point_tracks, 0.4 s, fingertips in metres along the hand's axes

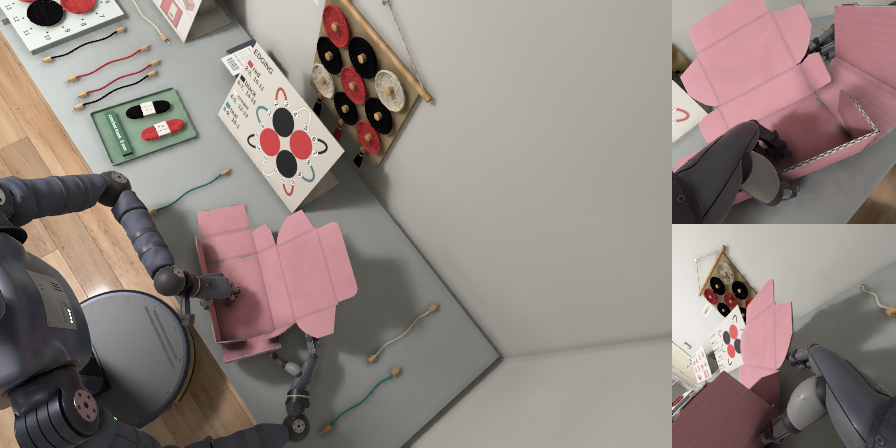R -128 320 1276, -57 -72 40, 82 -51 27, 96, tips 15 -12 123, 21 105 124, 4 106 126, -12 107 122, -28 104 102. L -327 227 1315, -13 53 84, -92 25 -30, 39, tips 14 -17 124, 21 -65 126, 4 -75 123, -12 -65 120, -27 -68 109. Camera 2169, 17 -33 -93
0: (312.7, 376.0, 1.229)
1: (270.5, 351.3, 1.261)
2: (306.1, 327.2, 1.292)
3 thumb: (0.015, -0.012, 0.123)
4 index: (0.021, 0.105, 0.124)
5 middle: (0.004, 0.106, 0.126)
6 ring: (-0.012, 0.107, 0.122)
7 little: (-0.028, 0.104, 0.102)
10: (215.8, 285.7, 1.214)
11: (209.3, 306.3, 1.306)
12: (229.8, 300.0, 1.323)
13 thumb: (0.014, -0.017, 0.124)
14 index: (0.021, -0.065, 0.126)
15 middle: (0.004, -0.075, 0.123)
16 ring: (-0.012, -0.065, 0.120)
17 little: (-0.027, -0.068, 0.109)

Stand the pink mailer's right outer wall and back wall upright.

0: (309.1, 365.9, 1.235)
1: (264.5, 344.9, 1.253)
2: (298.2, 317.6, 1.287)
4 index: (0.021, 0.106, 0.124)
5 middle: (0.004, 0.106, 0.125)
6 ring: (-0.012, 0.106, 0.121)
7 little: (-0.028, 0.104, 0.103)
10: (216.2, 287.1, 1.231)
11: (208.4, 307.5, 1.322)
12: (228.5, 301.4, 1.341)
13 thumb: (0.015, -0.020, 0.124)
14 index: (0.020, -0.065, 0.126)
15 middle: (0.004, -0.078, 0.125)
16 ring: (-0.013, -0.066, 0.121)
